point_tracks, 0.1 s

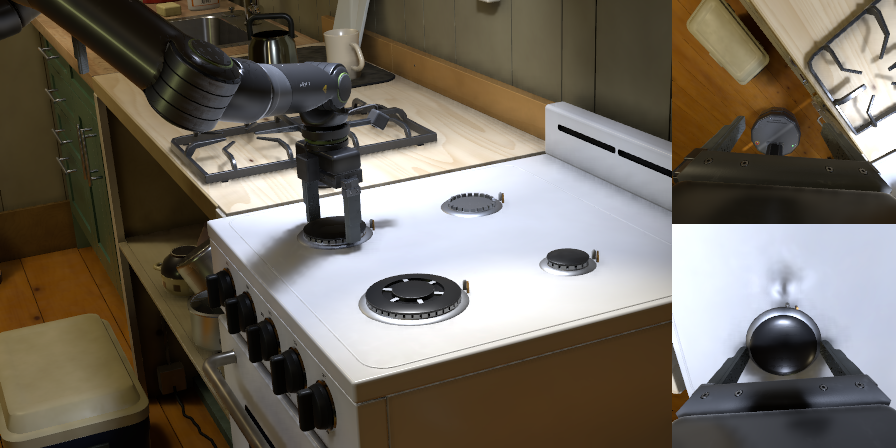R -5 -1 1660, 7 93 35, 52 27 -81, 102. L -409 -284 2035, 6 93 35, 92 8 -38, 110. Camera 606, -7 -93 -35
0: (325.8, 145.0, 1.617)
1: (310.8, 211.8, 1.709)
2: (353.9, 233.8, 1.611)
10: (101.0, 0.4, 1.993)
11: (140.6, 67.7, 2.010)
12: (80.4, 65.7, 2.060)

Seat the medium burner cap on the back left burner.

0: (323.6, 130.5, 1.617)
1: (309.1, 197.6, 1.710)
2: (352.8, 219.0, 1.612)
10: (100.7, 0.3, 1.992)
11: (140.5, 67.6, 2.010)
12: (80.2, 65.7, 2.060)
